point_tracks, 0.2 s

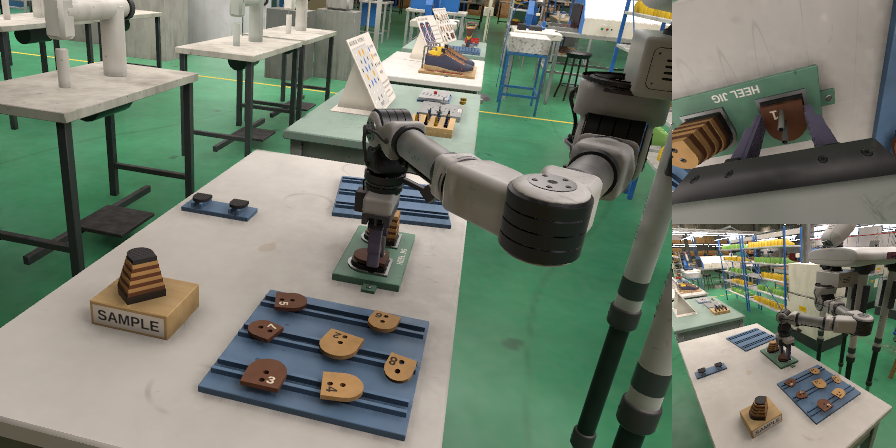R 72 51 1058, -7 92 39, -24 37 -90, 54. Base. Camera 494, 8 -92 -39
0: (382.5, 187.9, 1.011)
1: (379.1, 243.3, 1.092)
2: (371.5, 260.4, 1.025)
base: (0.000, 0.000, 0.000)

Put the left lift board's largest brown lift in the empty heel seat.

0: (382.4, 189.7, 1.012)
1: (379.3, 243.8, 1.097)
2: (370.7, 263.3, 1.022)
